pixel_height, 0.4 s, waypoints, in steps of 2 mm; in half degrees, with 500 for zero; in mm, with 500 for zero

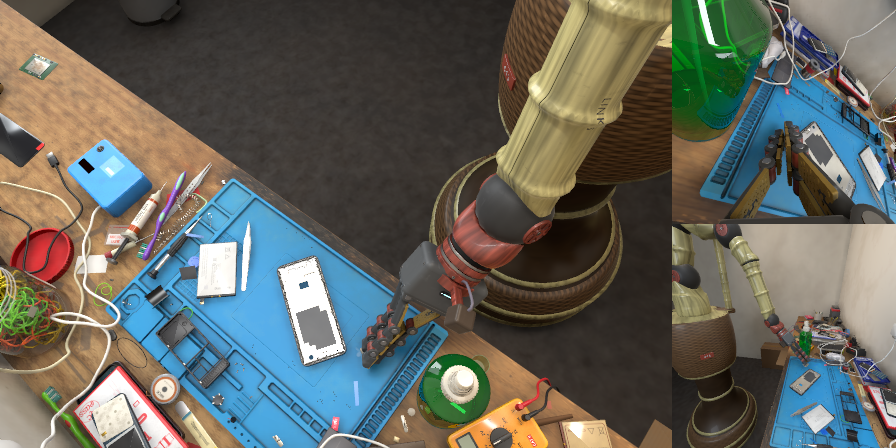R -14 683 130, -59 69 -42, -81 -52 28, 2. Camera 1475, -9 90 43, 99 10 0

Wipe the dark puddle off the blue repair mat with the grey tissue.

R373342397500501500503
